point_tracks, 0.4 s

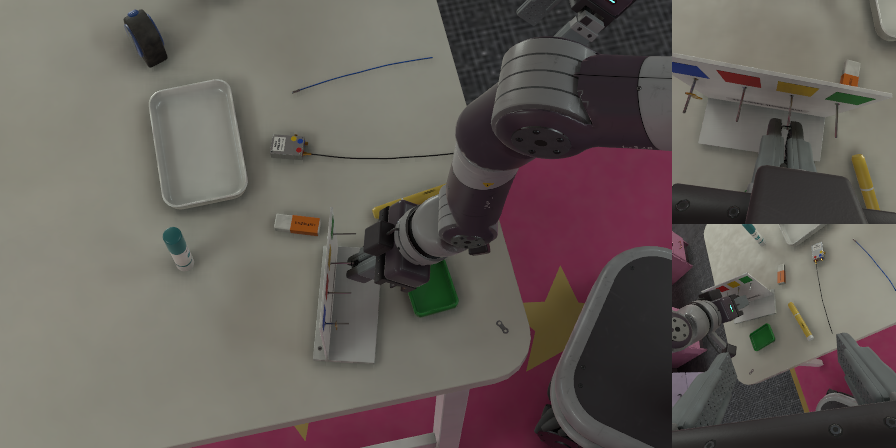R 232 -215 1299, -58 56 59, 2 -71 70, 94. L 31 56 1414, -51 30 80, 9 -91 40, 7. Camera 1400, -6 -41 -91
0: (610.4, -34.8, 1.228)
1: (540.4, 67.6, 1.259)
2: (530.4, 8.7, 1.338)
10: (414.1, 239.4, 1.317)
11: (360.7, 257.3, 1.419)
12: (359.1, 277.1, 1.408)

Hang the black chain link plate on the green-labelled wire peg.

0: (610.4, -34.8, 1.228)
1: (540.4, 67.6, 1.259)
2: (530.3, 8.7, 1.338)
10: (429.8, 229.3, 1.319)
11: (375.3, 248.6, 1.420)
12: (373.9, 266.8, 1.410)
